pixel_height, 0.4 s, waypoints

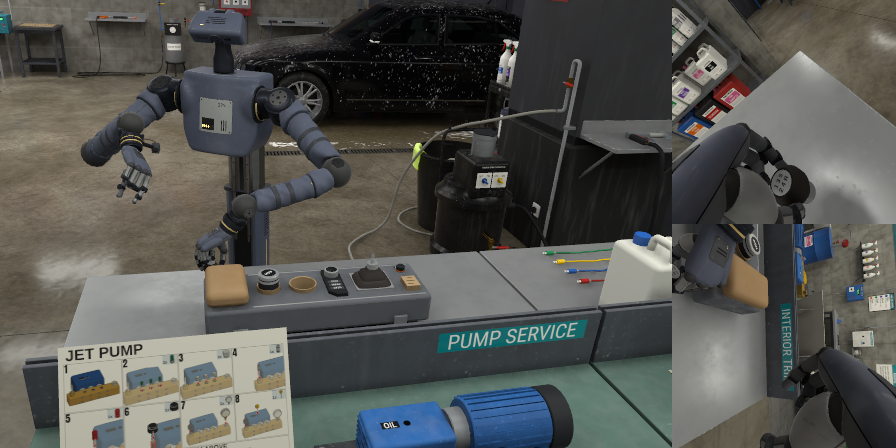R -552 593 1489, -35 81 -48, 81 0 -59, 34, tips 15 13 124, 15 81 125, 7 43 74, -10 40 66, -22 39 60. L -341 826 1530, 0 100 0, 98 0 21, 23, tips 15 -20 124, 14 -71 125, 7 -44 67, -10 -40 60, -21 -40 54. Base. Camera 914, 2 40 92, 100 -4 0

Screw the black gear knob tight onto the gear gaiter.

R127195321500500500499t500500500i500501500m500500500r500500500l500500500 L222240187501444500485t502474493i504525492m500500496r500499497l500499498 B500500500
